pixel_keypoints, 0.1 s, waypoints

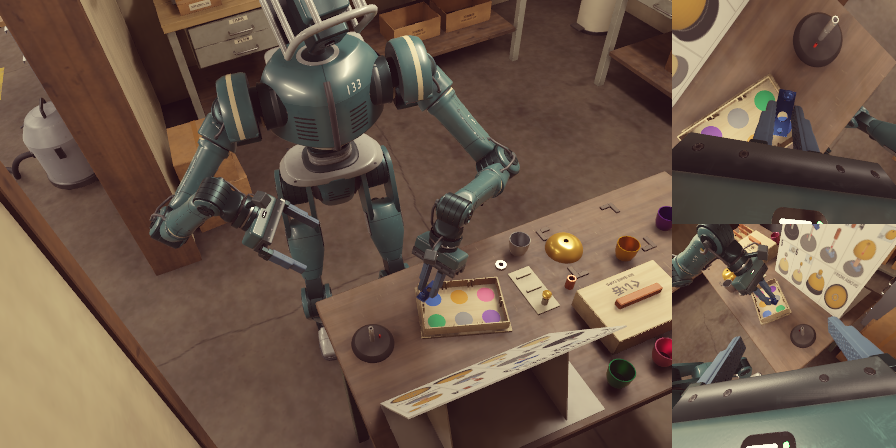R -61 41 1110, 85 45 27, -18 74 -65, 110. L 210 147 1239, -17 84 51, -72 -46 52, 21. Base. Camera 1145, -11 -67 -74

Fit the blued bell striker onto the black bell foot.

R417489500 L576557490554606497562622498 B500500500
